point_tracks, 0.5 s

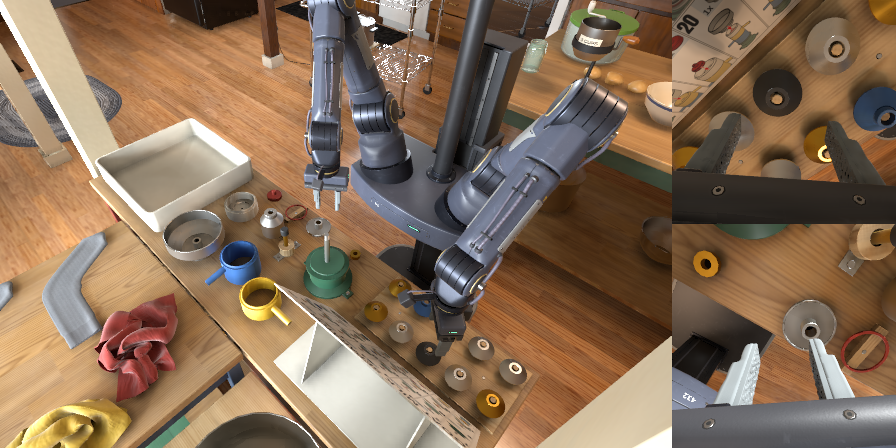R -23 -54 1116, 1 69 73, -99 -10 10, 42. L 217 232 862, 0 69 73, 1 -73 69, 72. Base. Camera 1670, 0 -69 -72
0: (325.7, 169.3, 1.029)
1: (337.9, 204.5, 1.113)
2: (315.7, 202.4, 1.119)
10: (448.1, 301.4, 0.775)
11: (433.4, 313.1, 0.894)
12: (440.4, 352.6, 0.830)
base: (0.000, 0.000, 0.000)

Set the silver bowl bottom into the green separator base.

0: (315.2, 181.0, 1.090)
1: (327.7, 212.6, 1.176)
2: (306.3, 212.7, 1.177)
10: (441.8, 311.5, 0.790)
11: (429.3, 322.1, 0.908)
12: (432.9, 361.3, 0.845)
